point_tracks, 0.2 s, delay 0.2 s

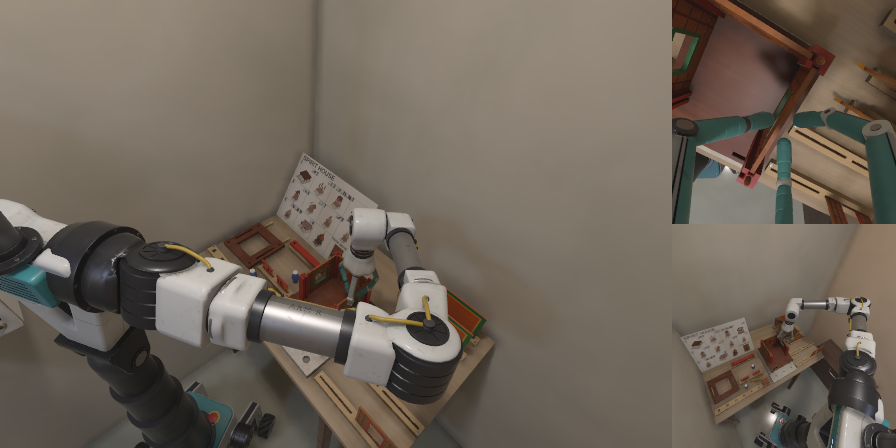R 51 204 988, -6 69 72, 67 57 -48, 22, tips 0 -18 199, 14 9 199, -15 9 199. Base. Camera 1037, 7 -72 -69
0: (357.2, 269.2, 0.902)
1: (347.7, 289.0, 0.998)
2: (357.6, 298.6, 0.978)
3: (0.000, -0.018, 0.199)
4: (0.014, 0.009, 0.199)
5: (-0.015, 0.009, 0.199)
base: (0.000, 0.000, 0.000)

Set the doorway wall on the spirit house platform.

0: (357.7, 265.5, 0.890)
1: (347.9, 285.8, 0.987)
2: (358.1, 295.6, 0.967)
